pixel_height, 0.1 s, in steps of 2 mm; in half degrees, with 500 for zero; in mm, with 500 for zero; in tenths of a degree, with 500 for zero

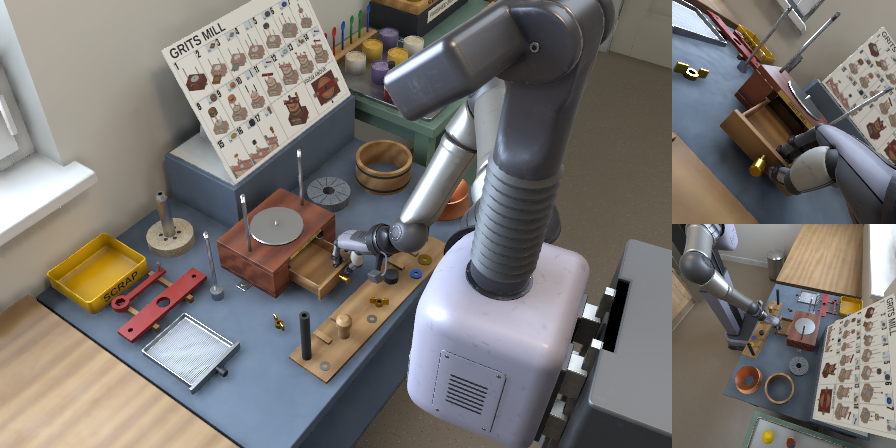R 10 999 929, -18 98 8, -79 -19 58, 3, tips 12 31 104, 20 46 106, 5 46 106, -9 36 47. Base. Camera 1795, 0 69 73, 100 1 0

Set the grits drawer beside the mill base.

R336263396502500502497t506537476i495477487m498479486r500500500
